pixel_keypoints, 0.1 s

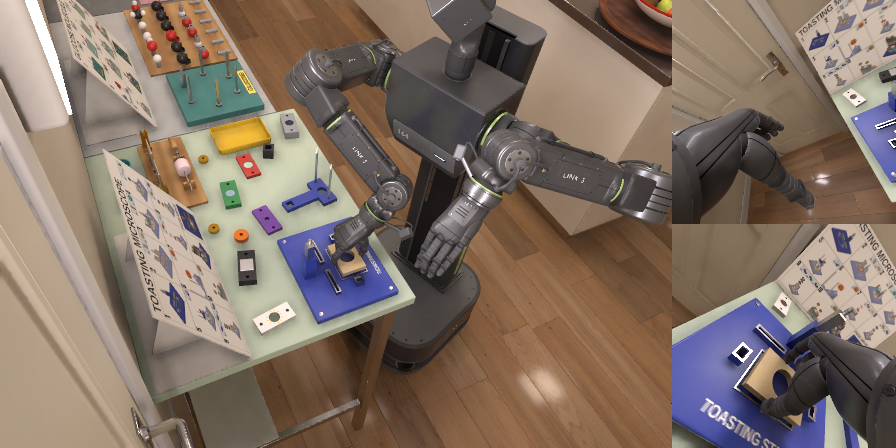R 27 77 1256, -8 60 79, -90 29 -32, 37, tips 13 5 105, 13 71 105, 5 38 53, -8 35 47, -19 35 43. L 180 45 960, -6 64 76, 73 -49 47, 81, tips 13 10 103, 18 -89 104, 3 -90 105, -11 -90 102, -24 -88 86. Base. Camera 1046, 6 -64 -76

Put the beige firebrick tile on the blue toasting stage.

R517507505519548503503557507t501511499i501489499m500500500r500499501l500500500 L618468500 B500500500
